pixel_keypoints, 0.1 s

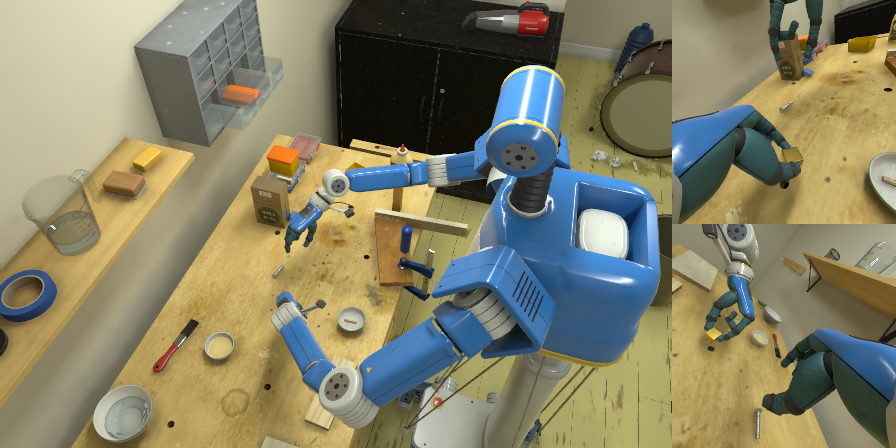R -115 66 1634, -22 78 59, -76 24 -60, 32, tips 15 14 124, 15 79 125, 6 44 74. L -105 253 1588, 33 44 84, 60 59 -54, 11, tips 15 -27 124, 15 -62 125, 7 -44 63. Base. Camera 1436, -2 -66 -75

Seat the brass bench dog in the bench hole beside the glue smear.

R468484500t500500500i500500500m500500500 L439622496461637501457631496t502482495i503516494m500500500 B500500500
